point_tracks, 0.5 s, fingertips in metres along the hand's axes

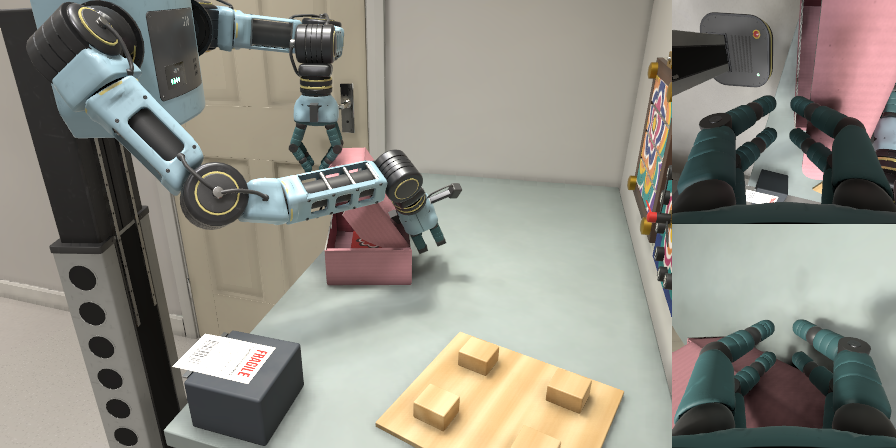R 186 22 1065, 38 47 80, 22 79 -57, 16, tips 18 -16 131, 19 16 131, -19 16 131, -19 -16 131. L -37 -119 1033, -1 91 41, 100 3 -6, 12, tips 18 13 131, 19 -15 131, -19 -15 131, -19 14 130. Base. Camera 517, -5 -91 -40
0: (411.9, 204.6, 0.969)
1: (424.8, 226.9, 1.075)
2: (430.6, 241.4, 1.055)
3 thumb: (0.018, -0.016, 0.131)
4 index: (0.019, 0.016, 0.131)
5 middle: (-0.019, 0.016, 0.131)
6 ring: (-0.019, -0.016, 0.131)
10: (315.3, 100.0, 0.985)
11: (324.1, 162.3, 1.032)
12: (307.6, 161.8, 1.035)
13 thumb: (0.018, 0.013, 0.131)
14 index: (0.019, -0.015, 0.131)
15 middle: (-0.019, -0.015, 0.131)
16 ring: (-0.019, 0.014, 0.130)
base: (0.000, 0.000, 0.000)

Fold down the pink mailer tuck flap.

0: (412.0, 204.6, 0.969)
1: (424.9, 227.0, 1.075)
2: (430.6, 241.4, 1.055)
10: (312.0, 124.2, 1.004)
11: (328.9, 183.1, 1.049)
12: (311.4, 184.6, 1.053)
13 thumb: (0.019, 0.017, 0.131)
16 ring: (-0.019, 0.017, 0.132)
